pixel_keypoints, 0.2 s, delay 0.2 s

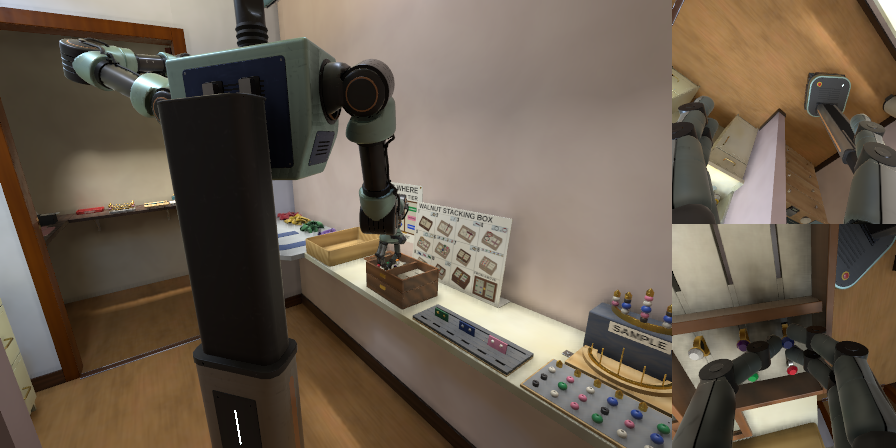R 192 153 1165, -9 97 20, -89 1 -45, 3, tips 0 -10 145, 12 10 147, -12 8 146. L -526 -331 1152, 5 96 26, 95 4 -31, 126, tips 0 75 145, 12 -74 147, -12 -74 147. Base. Camera 569, -5 -96 -26

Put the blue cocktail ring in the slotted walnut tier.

R554517501550563500548563504t500504498i500496498m500498498 L353314500 B500500500
